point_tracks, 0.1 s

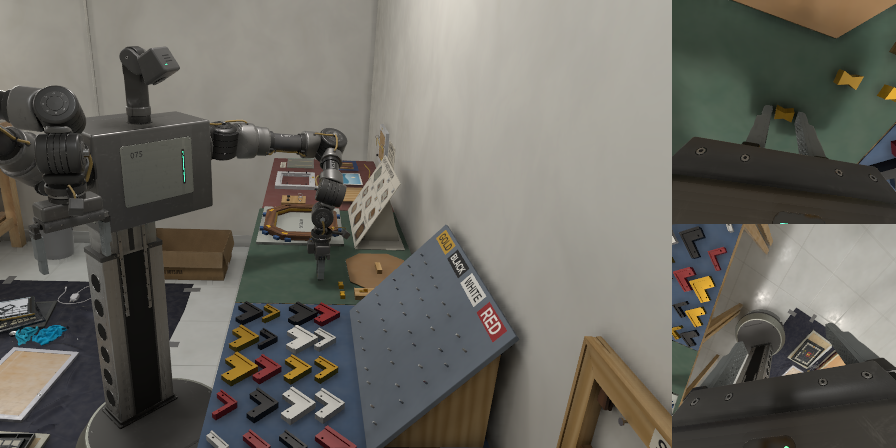R -506 66 1049, -5 93 37, -67 25 -70, 110. L -53 163 1807, -5 93 37, 13 37 -92, 33. Base. Camera 1643, 5 -93 -37
0: (66.7, 198.6, 1.005)
1: (107.2, 247.6, 1.095)
2: (39.9, 267.0, 1.004)
10: (320.5, 238.8, 1.763)
11: (320.0, 275.4, 1.783)
12: (318.4, 268.2, 1.832)
base: (0.000, 0.000, 0.000)

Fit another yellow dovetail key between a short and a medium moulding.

0: (66.9, 198.6, 1.005)
1: (107.4, 247.6, 1.095)
2: (40.1, 267.0, 1.004)
10: (320.8, 238.8, 1.764)
11: (320.0, 274.2, 1.790)
12: (318.9, 269.2, 1.825)
